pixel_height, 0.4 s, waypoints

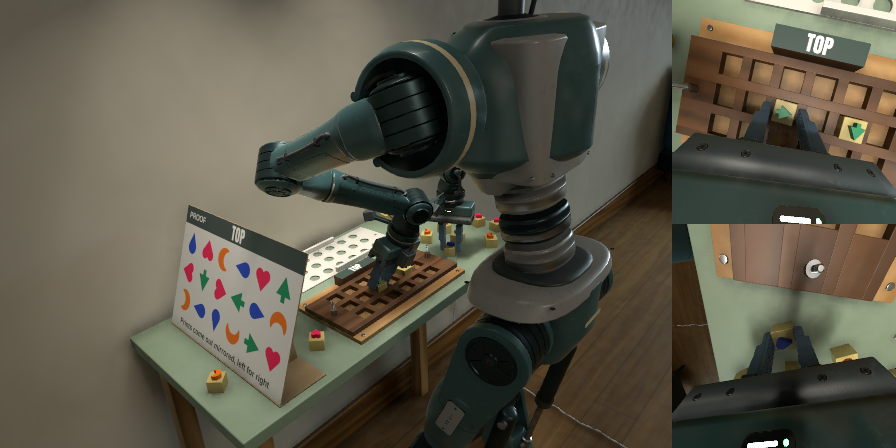R 241 602 1185, 0 100 0, -91 0 42, 29. L 44 586 1011, -40 90 17, 69 17 71, 37. Base. Camera 628, -4 40 92, 100 9 0

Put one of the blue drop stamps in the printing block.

R450236052500500500498 L381270068499500501509 B499500500
